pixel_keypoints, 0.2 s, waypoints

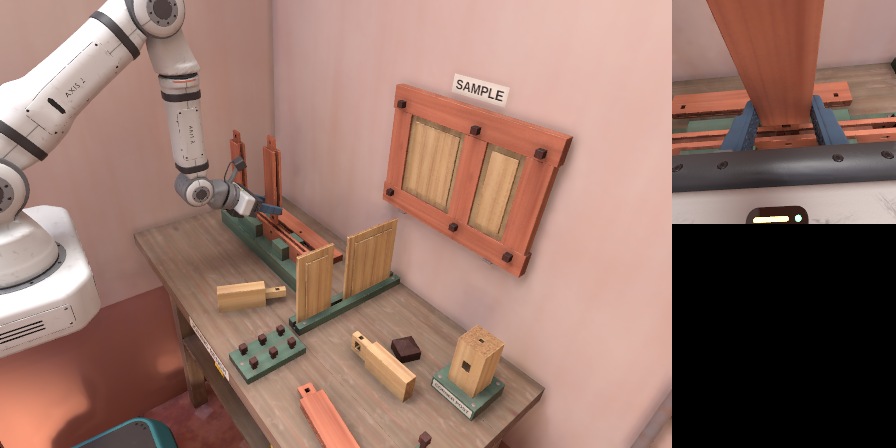R -170 -47 1136, 67 15 73, 62 44 -65, 50. Base. Camera 1503, 5 -85 -52

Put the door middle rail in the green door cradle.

R397462506429468502441482508 B500500500
